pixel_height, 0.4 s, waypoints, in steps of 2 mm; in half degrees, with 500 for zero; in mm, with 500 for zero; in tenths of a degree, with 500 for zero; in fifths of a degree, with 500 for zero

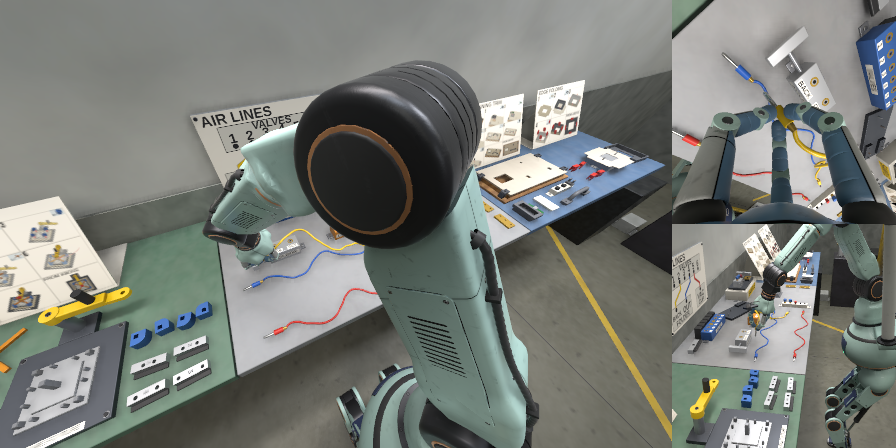R -206 541 364, -4 94 33, 66 -22 72, 12, tips 0 -18 147, 13 1 146, -11 -1 146. Base. Head -25 48. Camera 1522, 0 74 67, 100 0 0

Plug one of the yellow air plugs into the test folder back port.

R264243489525484458488t500500501i486496493m512499494 E501500
